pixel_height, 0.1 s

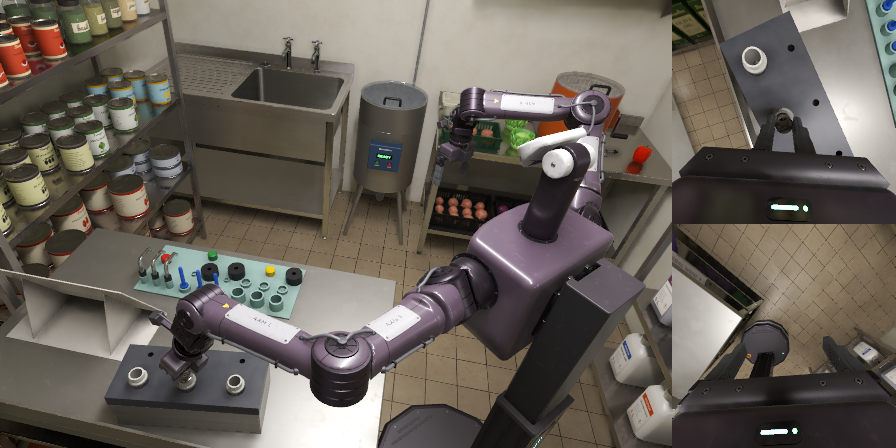R 413 755 1200, 0 100 0, 82 0 57, 110. L -296 909 573, -29 94 19, 54 0 84, 24. Base. Camera 1109, 4 63 78, 100 -6 0

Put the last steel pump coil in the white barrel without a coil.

R449175354 L184370188500500500495 B500500500
